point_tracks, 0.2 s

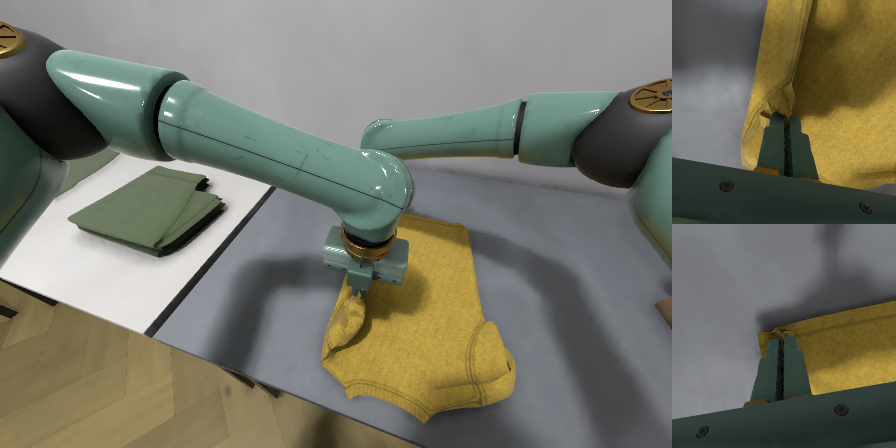R 107 -57 592, 11 43 90, 96 19 -21, 3. L 42 111 385, 1 70 71, 96 19 -20, 3. Base. Head 0 45. Camera 423, 0 -71 -71
0: (378.5, 172.9, 0.484)
1: (371.1, 200.8, 0.594)
2: (379.8, 202.4, 0.589)
10: (365.4, 242.6, 0.300)
11: (365.9, 289.1, 0.383)
12: (352.6, 285.7, 0.387)
base: (0.000, 0.000, 0.000)
head: (-0.001, 0.786)

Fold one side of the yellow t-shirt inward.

0: (380.6, 174.7, 0.486)
1: (372.4, 202.2, 0.596)
2: (382.0, 203.9, 0.591)
10: (371.9, 248.6, 0.303)
11: (372.0, 293.4, 0.386)
12: (357.5, 289.9, 0.391)
head: (0.000, 0.785)
